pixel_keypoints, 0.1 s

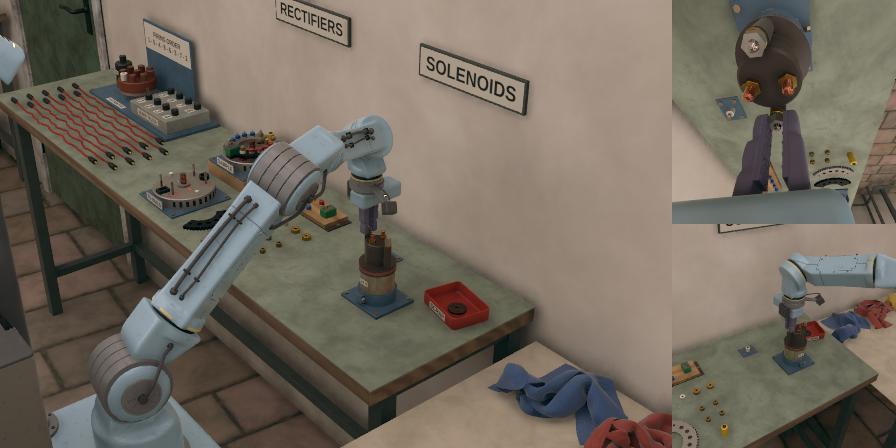R 62 5 1893, 1 88 48, -77 31 -56, 11. Camera 1080, -1 -88 -48

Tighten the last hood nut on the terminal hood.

R529422501533501498524502505
